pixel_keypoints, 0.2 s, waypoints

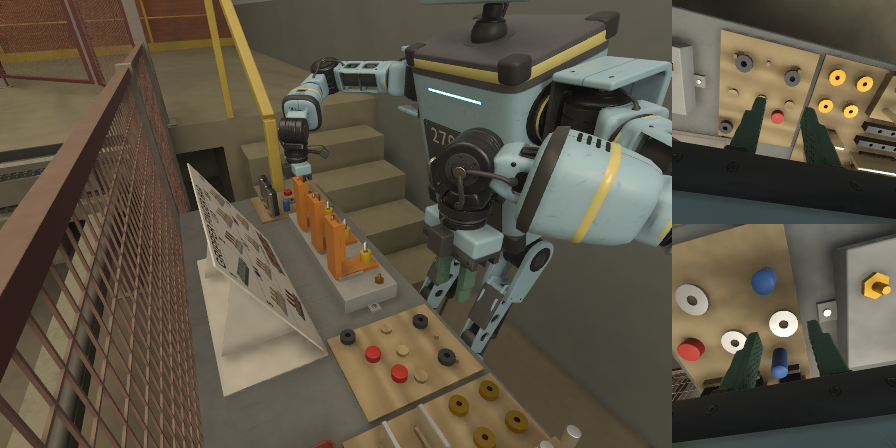R -109 -85 1108, 4 85 52, 40 46 -79, 48. L 184 96 564, 6 85 52, 39 46 -80, 38. Base. Camera 546, -4 -85 -52

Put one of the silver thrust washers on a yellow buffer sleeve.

R461414511461460510468475511 L624492500 B500500500
